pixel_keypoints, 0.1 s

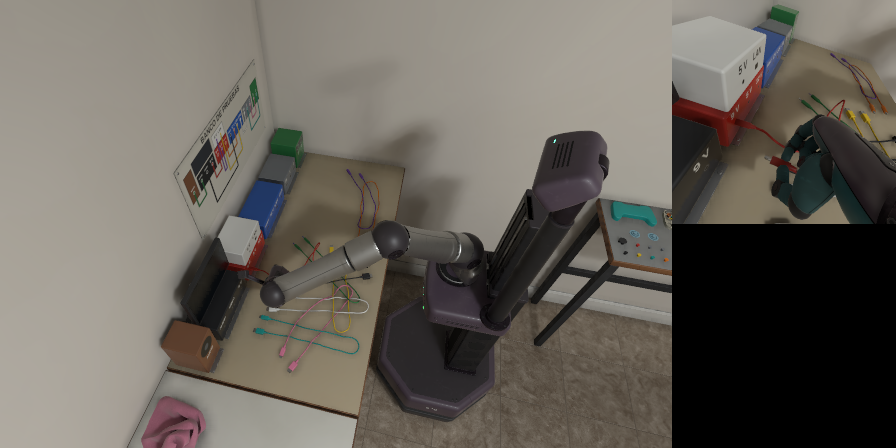R -220 201 1341, -35 49 80, 32 -74 59, 0, tips 18 35 106, 19 55 108, 7 45 62, -10 42 56, -22 42 50. Base. Camera 1220, 0 -63 -78

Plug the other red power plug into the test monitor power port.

R430577506421601505423598501t501507496i501493496m500499500r500500500l500500500 B500500500
